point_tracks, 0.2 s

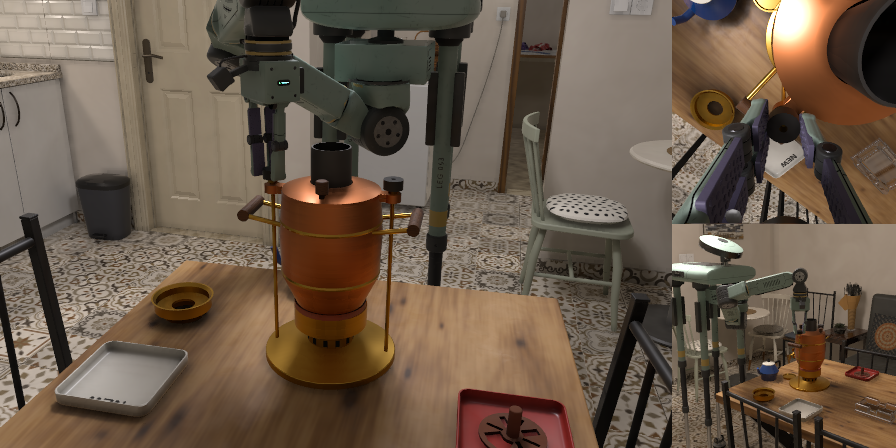R -92 -85 858, -1 94 35, 54 30 -79, 26. Base. Camera 522, 1 -94 -35
0: (268.4, 78.5, 0.816)
1: (263.8, 160.2, 0.876)
2: (278.2, 167.3, 0.840)
base: (0.000, 0.000, 0.000)

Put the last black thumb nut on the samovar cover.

0: (268.8, 79.1, 0.817)
1: (271.9, 160.8, 0.877)
2: (270.1, 167.6, 0.842)
